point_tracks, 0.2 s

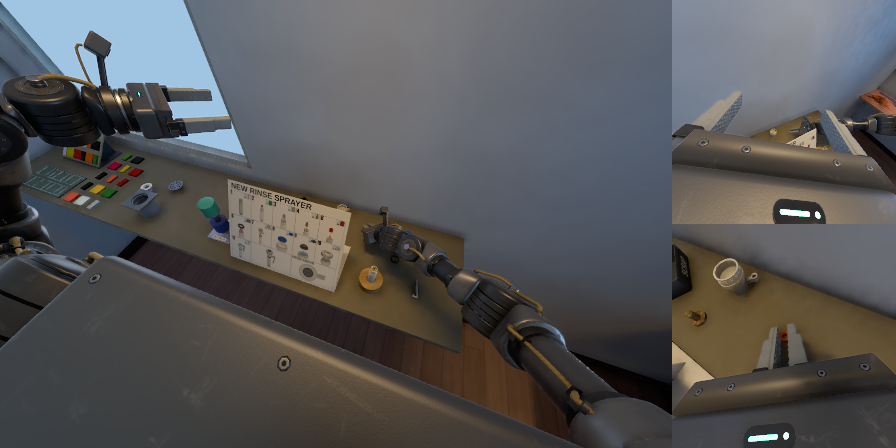R 127 13 893, -27 -18 95, 94 -28 21, 11. L -236 -224 433, 80 -30 52, 56 68 -47, 110. Camera 1602, 0 -58 -81
0: (380.6, 233.0, 0.780)
1: (363.2, 227.4, 0.890)
2: (370.3, 225.2, 0.897)
10: (134.2, 109.4, 0.371)
11: (223.7, 123.1, 0.402)
12: (203.3, 93.2, 0.463)

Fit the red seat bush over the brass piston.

0: (382.0, 230.8, 0.762)
1: (364.3, 225.2, 0.873)
2: (371.1, 223.1, 0.879)
10: (134.1, 109.4, 0.371)
11: (223.7, 123.1, 0.402)
12: (203.2, 93.2, 0.463)
